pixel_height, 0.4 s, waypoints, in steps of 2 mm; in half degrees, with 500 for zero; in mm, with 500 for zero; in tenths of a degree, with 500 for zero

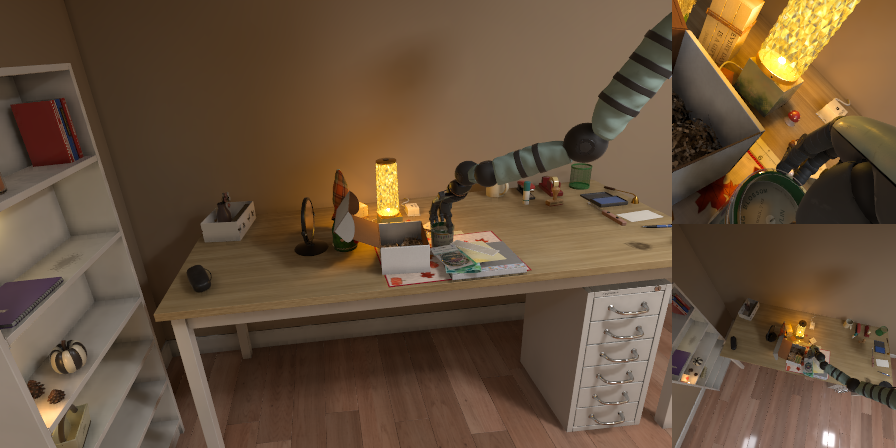R 306 601 1350, 0 100 0, -35 0 94, 77, tips 14 1 126, 25 92 127, 5 93 125, -15 90 122, -37 89 109. Base. Camera 1439, -4 38 92, 100 9 0

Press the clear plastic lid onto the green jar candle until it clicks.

R442227413499500500485t501517501i499491501m500492500r500500500l500500500 B500500500
